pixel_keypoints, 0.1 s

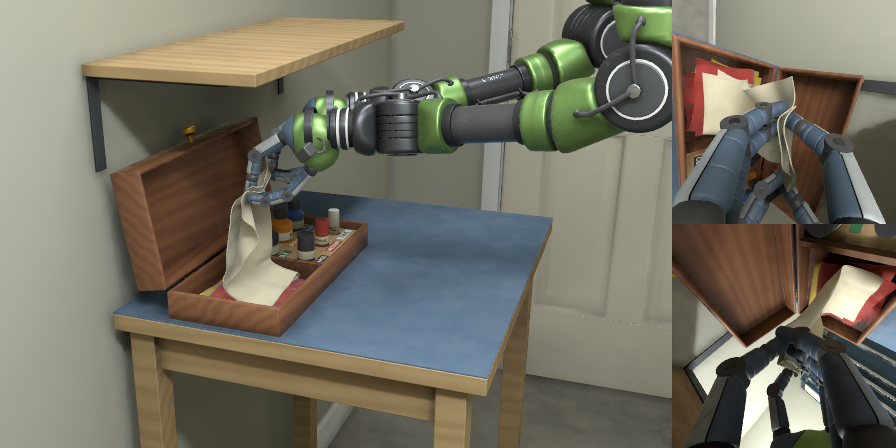R -95 -85 1320, -75 66 -4, 66 75 -4, 0, tips 0 -3 144, 12 0 145, -12 9 146. L -118 -47 1246, -73 63 26, -67 -74 -9, 0, tips 0 6 145, 12 -4 147, -12 -4 148. Base. Camera 559, 0 -94 -33

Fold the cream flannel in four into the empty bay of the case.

R487350505426418506435432506t500524484i500484491m500478489 L468379506406452506415467505t500473483i500524487m500524486 B500500500
